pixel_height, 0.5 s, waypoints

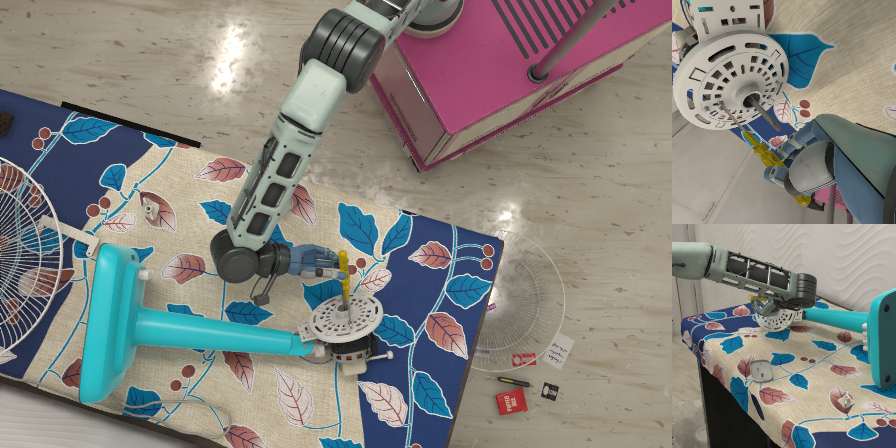R 7 1211 18, 98 -16 -14, 17 98 8, 8, tips 18 32 104, 19 54 108, 2 50 106, -11 46 102, -15 30 83. Camera 1352, 0 100 9, 100 0 0

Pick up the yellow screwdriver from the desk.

R342272145494481551492t497529485i499485496m501490496r501496499l500500500
